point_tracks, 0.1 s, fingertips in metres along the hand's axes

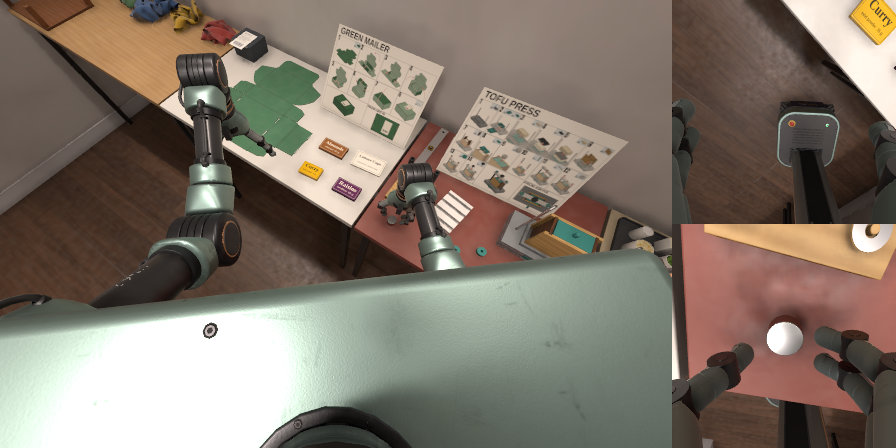R 197 -27 864, -2 40 92, 94 33 -12, 46, tips 0 -32 145, 12 31 146, -12 31 147. L -253 -192 699, 0 40 92, 99 -10 4, 126, tips 0 75 145, 12 -74 147, -12 -74 147. Base. Camera 832, 0 -39 -92
0: (402.1, 197.8, 0.754)
1: (383.6, 212.0, 0.868)
2: (402.2, 218.2, 0.860)
3 thumb: (0.000, -0.032, 0.145)
4 index: (0.012, 0.031, 0.146)
5 middle: (-0.012, 0.031, 0.147)
10: (226.3, 120.0, 0.588)
11: (270.1, 151.1, 0.702)
12: (216.6, 155.9, 0.695)
13 thumb: (0.000, 0.075, 0.145)
14 index: (0.012, -0.074, 0.147)
15 middle: (-0.012, -0.074, 0.147)
base: (0.000, 0.000, 0.000)

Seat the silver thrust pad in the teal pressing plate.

0: (400.9, 198.5, 0.755)
1: (383.1, 212.7, 0.870)
2: (401.8, 218.6, 0.861)
3 thumb: (0.000, -0.032, 0.146)
4 index: (0.012, 0.031, 0.147)
5 middle: (-0.012, 0.031, 0.146)
10: (226.5, 120.1, 0.588)
11: (270.2, 151.1, 0.702)
12: (216.6, 155.9, 0.695)
